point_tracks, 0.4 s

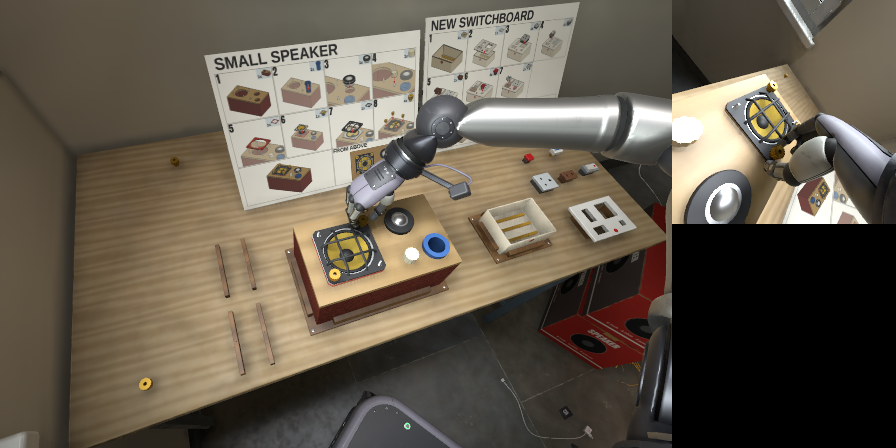R 50 -8 584, -7 51 86, -91 32 -26, 12, tips 13 22 104, 13 57 105, 5 36 62, -8 34 55. Base. Camera 630, 9 -52 -85
0: (376.2, 173.9, 0.481)
1: (372.3, 215.1, 0.588)
2: (355.8, 221.0, 0.580)
3: (0.013, 0.022, 0.104)
4: (0.013, 0.057, 0.105)
5: (0.005, 0.036, 0.062)
6: (-0.008, 0.034, 0.055)
base: (0.000, 0.000, 0.000)

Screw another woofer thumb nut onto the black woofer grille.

0: (375.5, 173.9, 0.478)
1: (362.6, 210.8, 0.589)
2: (360.6, 226.3, 0.572)
4: (0.013, 0.056, 0.105)
5: (0.005, 0.037, 0.061)
